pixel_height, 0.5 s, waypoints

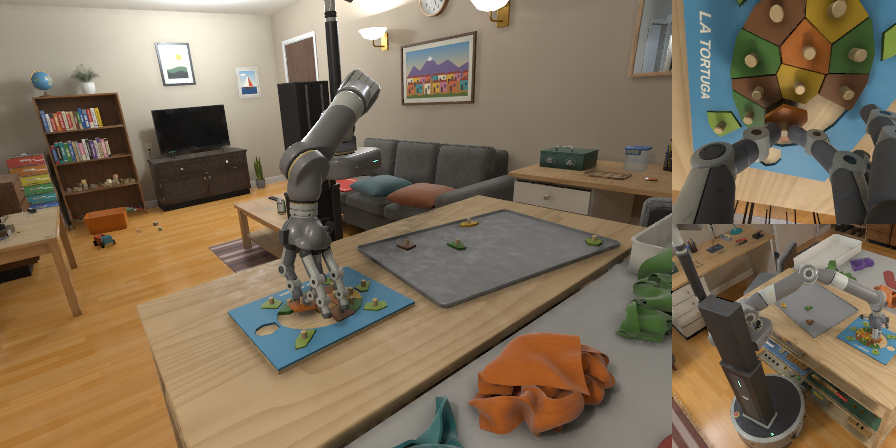R -106 413 758, -11 98 -14, 77 -1 -64, 6, tips 0 -16 176, 30 94 176, 0 14 178, -30 98 175. Base. Camera 476, -2 32 95, 100 8 0

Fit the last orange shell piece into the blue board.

R302299046500501500494t500508496i500500500m500486495r500500500 B500500500
